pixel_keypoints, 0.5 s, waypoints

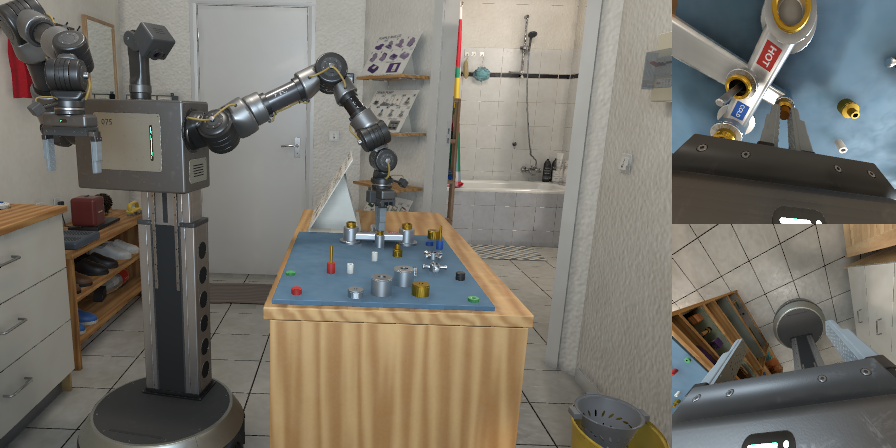R -616 -134 1250, -3 98 21, -98 -7 19, 110. L 137 7 1662, -3 98 21, 32 21 -92, 13. Base. Camera 1292, 3 -98 -21

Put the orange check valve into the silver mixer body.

R235336500 L544445500546505497540500503 B500500500
